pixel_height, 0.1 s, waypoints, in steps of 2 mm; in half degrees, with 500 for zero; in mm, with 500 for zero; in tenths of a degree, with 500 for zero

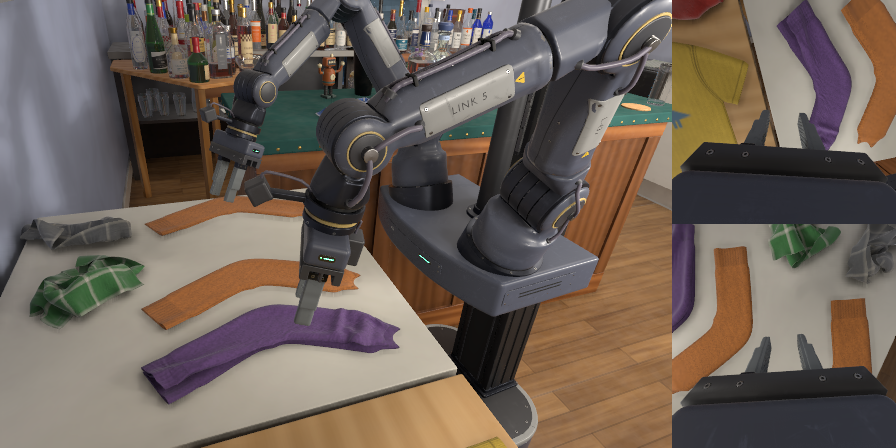R -220 401 827, -30 89 -34, -76 0 65, 37. L -24 361 435, -22 97 -2, -4 1 100, 40. Base. Camera 1301, 2 49 87, 100 -4 0

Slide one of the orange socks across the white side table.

R189193440499513501500 L335302470501508498500 B500500500
